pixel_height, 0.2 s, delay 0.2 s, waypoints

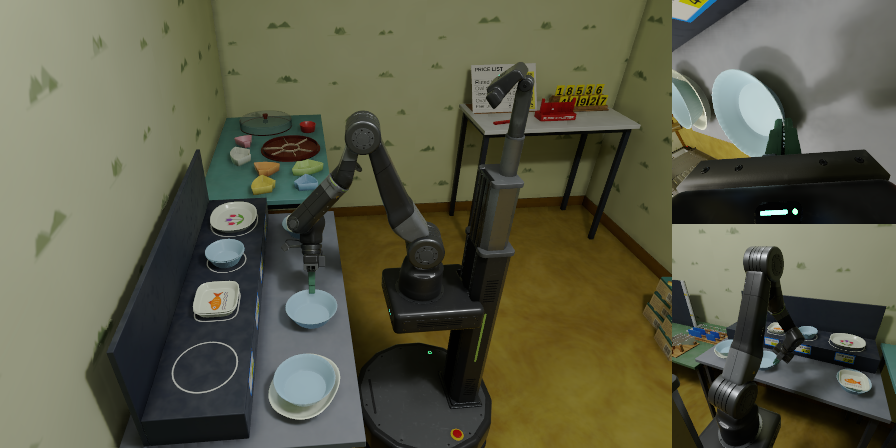R -91 1010 1179, 0 86 -51, -1 51 86, 2. Base. Camera 1055, -1 54 84, 100 1 0

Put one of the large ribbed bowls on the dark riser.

R310279087499500500498 B500499500
